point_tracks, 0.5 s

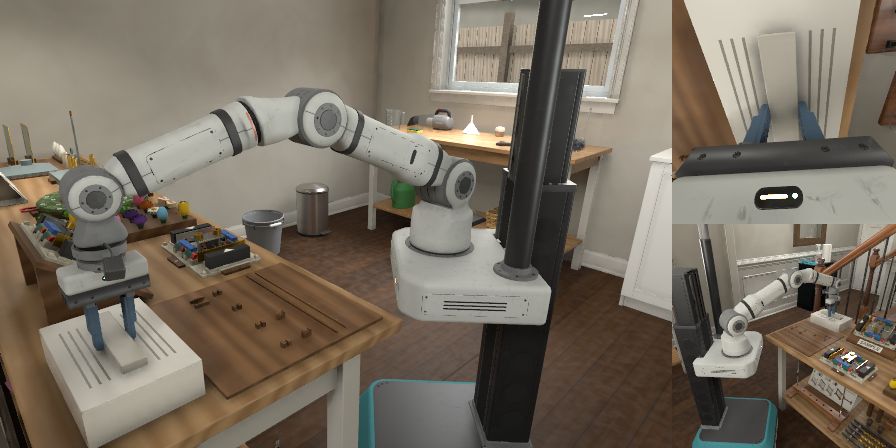R -338 170 689, -2 95 32, -74 20 -64, 35. Base. Camera 459, 0 -94 -33
0: (101.6, 262.0, 0.650)
1: (132.0, 327.9, 0.707)
2: (93.8, 341.0, 0.671)
base: (0.000, 0.000, 0.000)

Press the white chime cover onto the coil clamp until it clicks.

0: (100.3, 212.3, 0.634)
1: (119.3, 287.3, 0.678)
2: (105.1, 291.3, 0.666)
